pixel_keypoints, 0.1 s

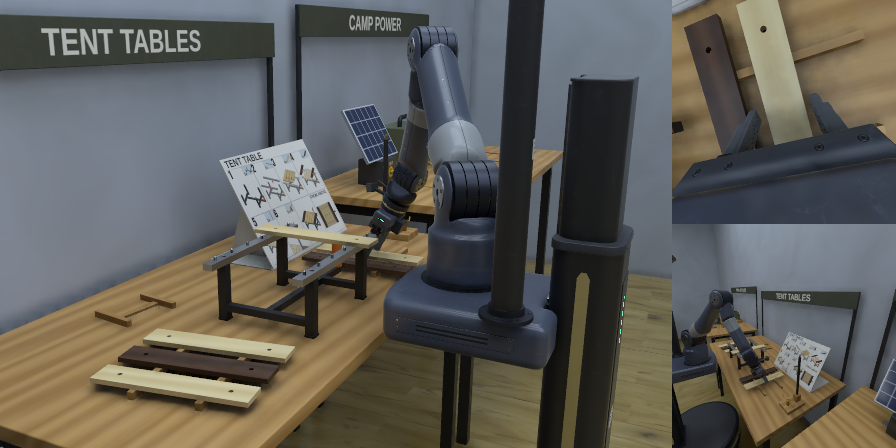R 91 65 1825, -40 82 40, 43 -22 88, 68. Base. Camera 563, 0 -97 -26

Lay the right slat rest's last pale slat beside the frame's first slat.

R554479500530541507539532493 B500500500
